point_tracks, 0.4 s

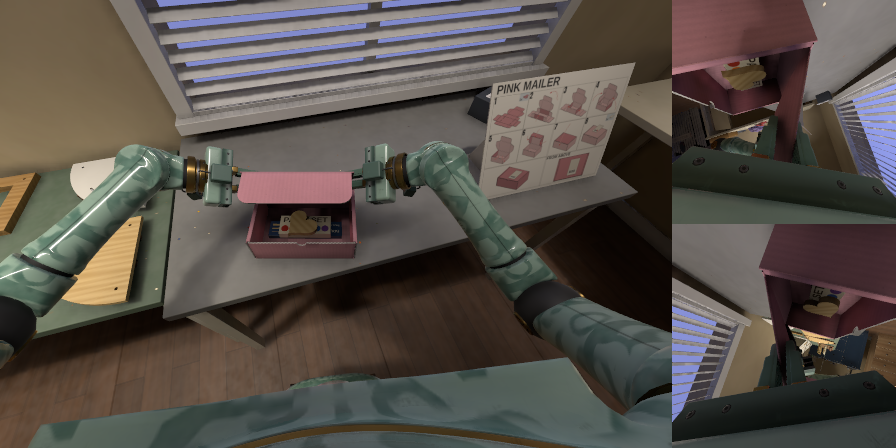R 8 -94 552, -85 5 52, 1 100 -8, 8. L -156 -89 550, 85 4 53, -1 -100 9, 19. Base. Head -6 56. Camera 563, 0 -56 -83
0: (390.7, 172.5, 0.489)
1: (338.6, 175.0, 0.553)
2: (338.7, 187.2, 0.551)
10: (204.1, 175.5, 0.486)
11: (265.0, 174.6, 0.552)
12: (264.7, 191.8, 0.549)
base: (0.000, 0.000, 0.000)
head: (-0.106, 0.978)

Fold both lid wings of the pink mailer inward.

0: (389.0, 211.8, 0.505)
1: (338.5, 196.7, 0.557)
2: (338.5, 207.5, 0.568)
10: (208.2, 214.7, 0.502)
11: (265.1, 195.6, 0.553)
12: (267.1, 211.6, 0.568)
